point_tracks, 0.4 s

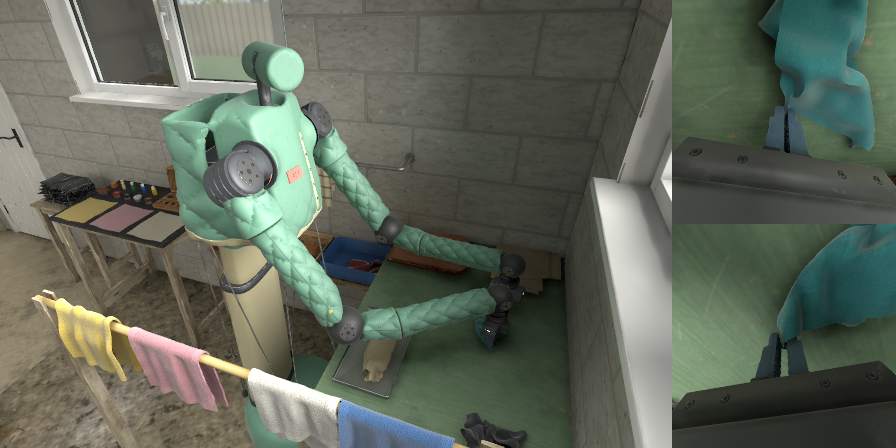R 538 409 1423, 9 84 54, 65 -46 60, 10. L 630 320 1552, 6 84 53, -77 -30 56, 3. Base. Camera 1974, -6 -85 -53
0: (494.7, 316.3, 1.358)
1: (488.6, 343.8, 1.414)
2: (492.3, 338.4, 1.432)
10: (507.2, 283.5, 1.488)
11: (499.0, 306.5, 1.558)
12: (505.0, 309.0, 1.546)
base: (0.000, 0.000, 0.000)

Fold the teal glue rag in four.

0: (496.0, 310.3, 1.341)
1: (489.5, 338.3, 1.397)
2: (494.5, 334.1, 1.411)
10: (505.9, 276.7, 1.479)
11: (498.8, 300.7, 1.547)
12: (505.4, 303.0, 1.533)
